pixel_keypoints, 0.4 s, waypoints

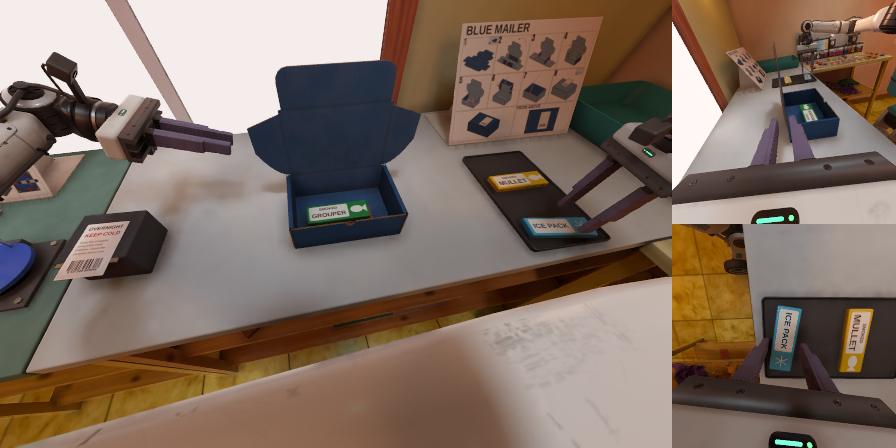R 505 -21 468, -1 59 81, -2 -81 59, 57. L -216 -158 436, 94 7 33, 14 80 -58, 20. Base. Head -14 54. Camera 429, 0 -59 -81

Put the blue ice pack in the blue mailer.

R788430546741514538719472535 L315358500 B500500500 E499500
